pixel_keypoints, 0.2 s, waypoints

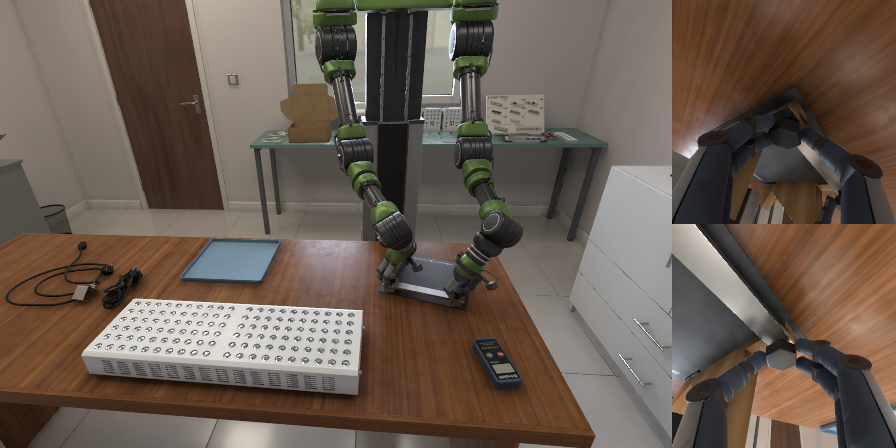R 167 161 1115, -17 75 64, -78 30 -55, 30, tips 0 -27 146, 12 20 147, -12 20 148. L 355 192 1047, 1 68 73, -86 38 -34, 29, tips 0 27 146, 12 -19 147, -12 -19 147. Base. Camera 704, -3 -89 -45

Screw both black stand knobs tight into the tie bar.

R560538496558575493548578509t500513496i500491496m500489496 L626561502616599507627595493t500492498i500506498m500506498 B500500500
